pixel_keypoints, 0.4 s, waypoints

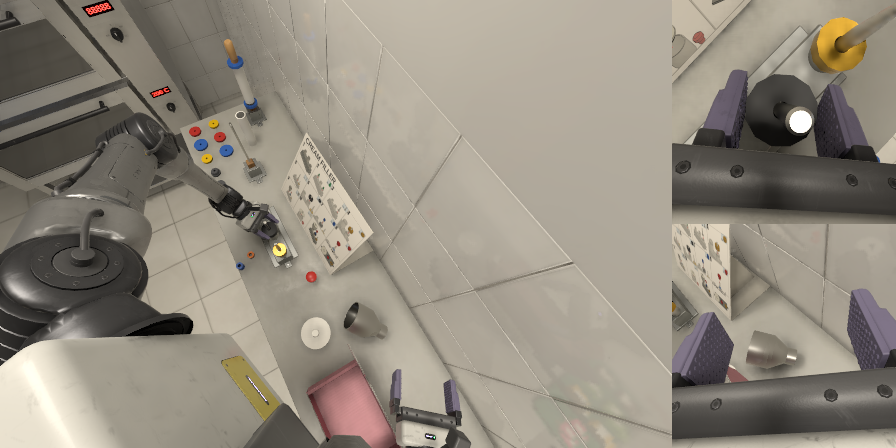R 174 318 537, 16 -73 66, 98 16 -6, 94. L -234 15 943, 62 53 58, -42 84 -33, 54. Base. Head 45 69. Camera 1009, 0 -36 -93

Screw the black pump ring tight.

R589851499 L405476500426522498439489502 B500500500 E499500
